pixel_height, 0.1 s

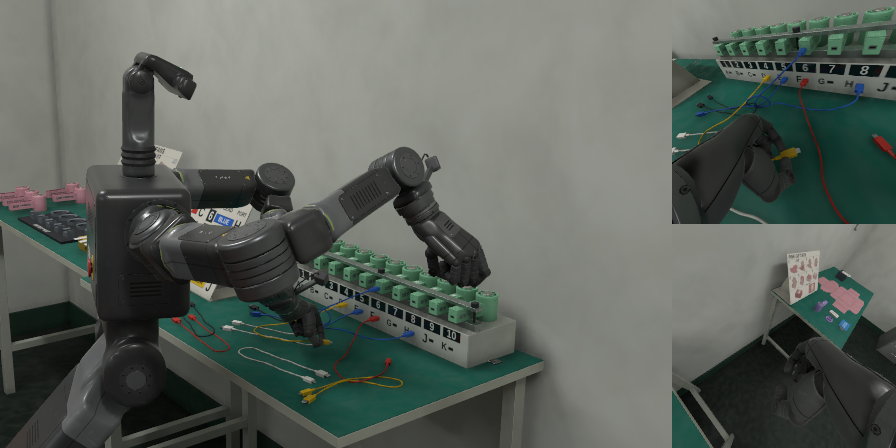R 208 452 1382, 5 96 29, 86 10 -49, 11, tips 17 29 107, 17 66 108, 6 43 74, -10 40 65, -21 39 60. L -23 752 1845, 41 91 -4, -11 0 -99, 2, tips 18 -34 106, 18 -58 108, 7 -45 63, -10 -42 56, -22 -41 51. Base. Camera 776, 0 25 97, 100 -1 0

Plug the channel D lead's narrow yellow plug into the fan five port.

R455284323t500500499i500500500m500500500r500500500l500500500 L321339036500500500498t500498499i501503499m500500502r500500502l500500500 B500500500
